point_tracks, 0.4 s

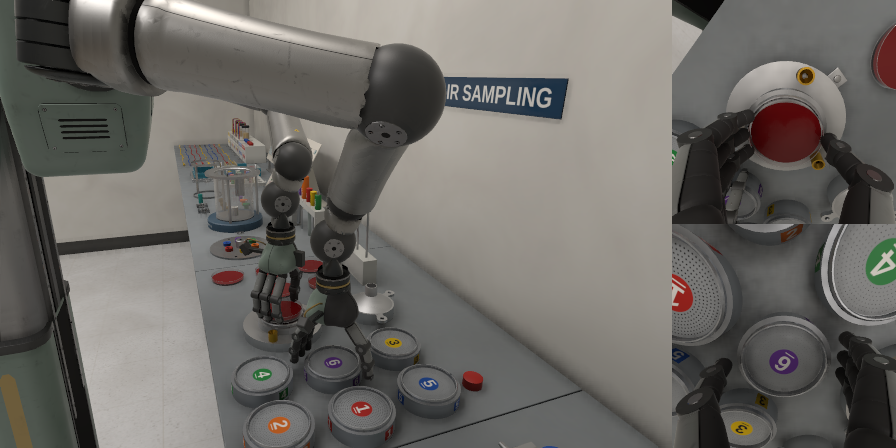R -6 249 803, 0 95 32, -88 -15 45, 122, tips 0 -71 145, 23 69 147, 0 69 147, -23 69 147. L -117 173 937, -3 95 31, 43 -26 86, 82, tips 0 52 145, 23 -41 147, 0 -47 146, -23 -42 147. Base. Camera 527, 2 -95 -32
0: (332.0, 300.2, 0.766)
1: (367.4, 370.0, 0.772)
2: (299.3, 347.7, 0.835)
3: (0.000, -0.071, 0.145)
4: (0.023, 0.069, 0.147)
5: (0.000, 0.069, 0.147)
6: (-0.023, 0.069, 0.147)
10: (280.0, 251.7, 0.900)
11: (292.9, 294.2, 0.981)
12: (267.1, 314.3, 0.893)
13: (0.000, 0.052, 0.145)
14: (0.023, -0.041, 0.147)
15: (0.000, -0.047, 0.146)
16: (-0.023, -0.042, 0.147)
base: (0.000, 0.000, 0.000)

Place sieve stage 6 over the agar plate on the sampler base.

0: (331.7, 305.3, 0.768)
1: (358.7, 371.9, 0.782)
2: (306.5, 354.7, 0.831)
3: (0.000, -0.057, 0.145)
4: (0.023, 0.055, 0.147)
5: (0.000, 0.055, 0.147)
6: (-0.023, 0.055, 0.147)
10: (279.9, 253.8, 0.901)
11: (293.2, 295.8, 0.983)
12: (266.7, 316.7, 0.893)
13: (0.000, 0.054, 0.145)
14: (0.023, -0.042, 0.147)
15: (0.000, -0.048, 0.146)
16: (-0.023, -0.043, 0.147)
